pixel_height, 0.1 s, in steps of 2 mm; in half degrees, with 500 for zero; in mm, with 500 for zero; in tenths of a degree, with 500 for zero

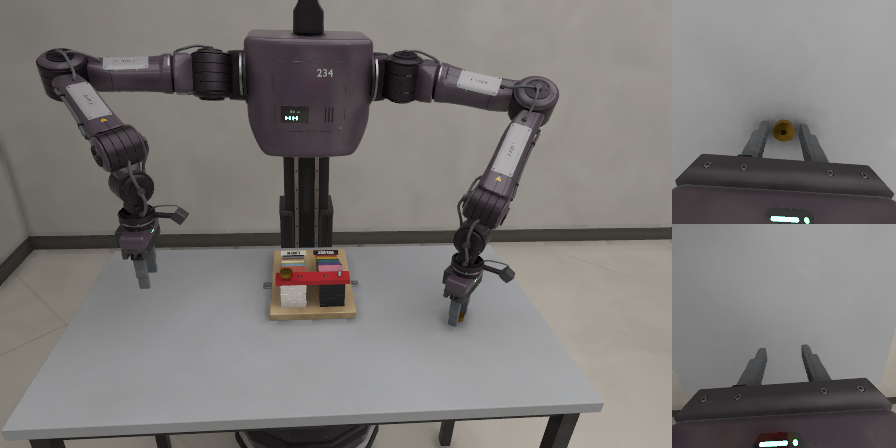R -384 581 846, 0 100 0, 8 0 -100, 49. L 305 698 883, 0 100 0, -59 0 -81, 43. Base. Camera 1553, 1 47 88, 100 -3 0

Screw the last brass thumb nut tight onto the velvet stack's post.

R147274486500500500500 L457314427500500500460 B500500500
